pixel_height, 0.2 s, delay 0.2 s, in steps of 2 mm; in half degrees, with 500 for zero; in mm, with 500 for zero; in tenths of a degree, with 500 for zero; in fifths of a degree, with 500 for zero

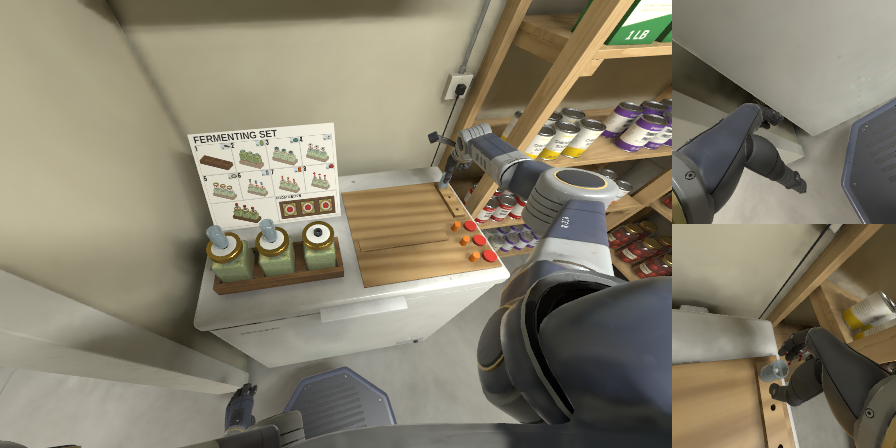R 400 554 662, 0 100 0, 47 0 88, 47, tips 15 16 124, 24 78 125, 7 78 125, -10 40 66, -21 39 60. L -265 962 0, 0 100 0, 24 0 -97, 96, tips 15 12 123, 21 -106 124, 4 -106 125, -13 -107 122, -28 -104 102. Base. Head -14 52. Camera 1483, 0 79 62, 100 0 0

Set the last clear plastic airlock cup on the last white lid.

R445177456500500500499t500500500i500500500r500500500l500500500 L253409260500500500500 B500500500 E500500
